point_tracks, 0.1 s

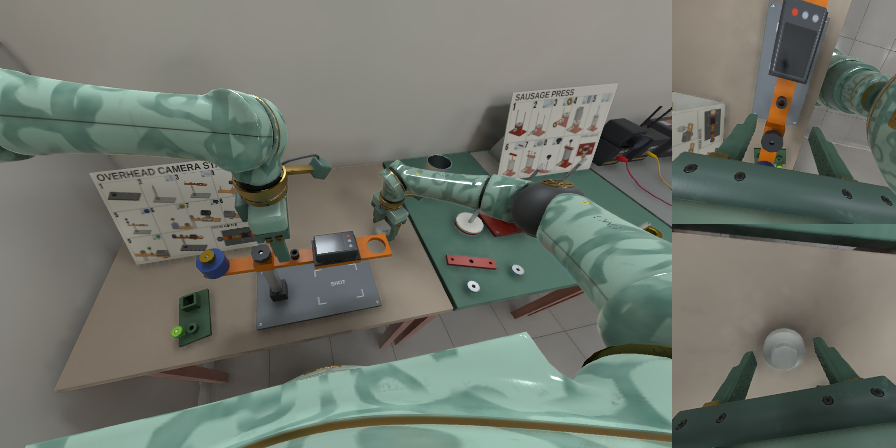R 155 14 730, 0 61 79, 48 69 -54, 73. L -98 26 412, 1 60 80, 19 78 -59, 67. Base. Camera 624, 0 -61 -79
0: (389.5, 202.0, 0.635)
1: (374.4, 217.6, 0.755)
2: (391.4, 237.8, 0.704)
10: (264.5, 190.0, 0.316)
11: (282.9, 257.6, 0.386)
12: (280.5, 218.9, 0.437)
base: (0.000, 0.000, 0.000)

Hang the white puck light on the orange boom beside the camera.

0: (389.6, 202.9, 0.638)
1: (374.5, 218.2, 0.758)
2: (391.5, 238.4, 0.708)
10: (264.5, 190.1, 0.316)
11: (282.9, 257.7, 0.386)
12: (280.5, 218.9, 0.437)
base: (0.000, 0.000, -0.001)
